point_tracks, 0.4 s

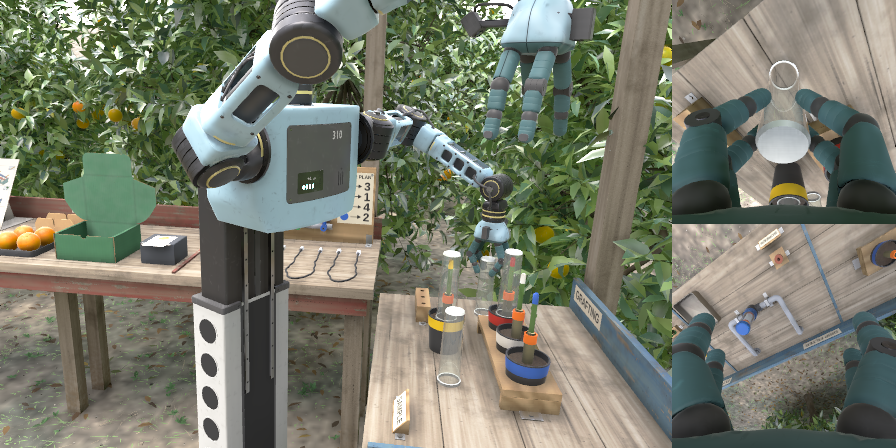R 220 -112 596, -3 97 25, 60 -19 78, 112, tips 19 -66 131, 19 66 131, -19 66 131, -19 -66 131. L 407 119 1399, -3 97 26, 77 18 -61, 19, tips 18 17 131, 19 -18 131, -19 -21 132, -19 20 131. Base. Camera 592, 3 -97 -25
0: (541.2, 12.8, 0.566)
1: (507.6, 127.5, 0.545)
2: (544.1, 122.9, 0.647)
3: (0.019, -0.066, 0.131)
4: (0.019, 0.066, 0.131)
5: (-0.019, 0.066, 0.131)
6: (-0.019, -0.066, 0.131)
10: (491.5, 224.2, 1.368)
11: (493.8, 269.1, 1.387)
12: (479.9, 265.7, 1.411)
13: (0.018, 0.017, 0.131)
14: (0.019, -0.018, 0.131)
15: (-0.019, -0.021, 0.132)
16: (-0.019, 0.020, 0.131)
base: (0.000, 0.000, 0.000)

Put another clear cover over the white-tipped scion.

0: (541.6, 12.8, 0.566)
1: (507.9, 127.5, 0.545)
2: (544.4, 122.9, 0.647)
10: (492.7, 214.4, 1.361)
11: (492.3, 259.1, 1.384)
12: (483.6, 257.0, 1.400)
13: (0.018, 0.014, 0.130)
14: (0.019, -0.013, 0.129)
15: (-0.019, -0.013, 0.129)
16: (-0.019, 0.012, 0.129)
